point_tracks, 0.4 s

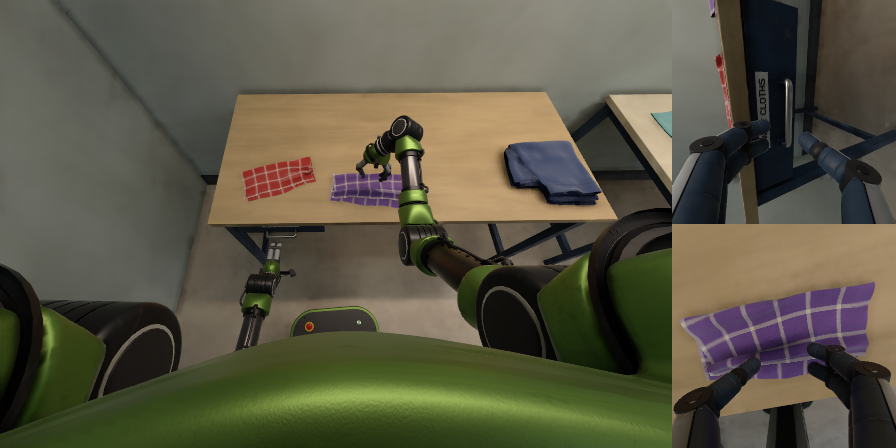R 139 -184 916, 0 42 91, 99 10 -5, 50, tips 0 -34 145, 12 33 147, -12 33 146. L -225 101 931, 1 -63 78, -8 77 63, 30, tips 0 24 145, 12 -23 147, -12 -23 147. Base. Camera 1661, 0 -42 -91
0: (376.2, 153.2, 0.807)
1: (362.3, 174.0, 0.918)
2: (380.6, 175.6, 0.914)
3: (0.000, -0.034, 0.145)
4: (0.012, 0.033, 0.147)
5: (-0.012, 0.033, 0.146)
10: (270.2, 273.5, 0.838)
11: (277.3, 253.5, 0.947)
12: (276.4, 244.3, 0.916)
13: (0.000, 0.024, 0.145)
14: (0.012, -0.023, 0.147)
15: (-0.012, -0.023, 0.147)
base: (0.000, 0.000, 0.000)

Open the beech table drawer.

0: (373.7, 152.1, 0.810)
1: (360.1, 173.4, 0.920)
2: (378.4, 174.3, 0.918)
10: (271.5, 275.0, 0.850)
11: (278.3, 254.2, 0.957)
12: (276.2, 245.5, 0.924)
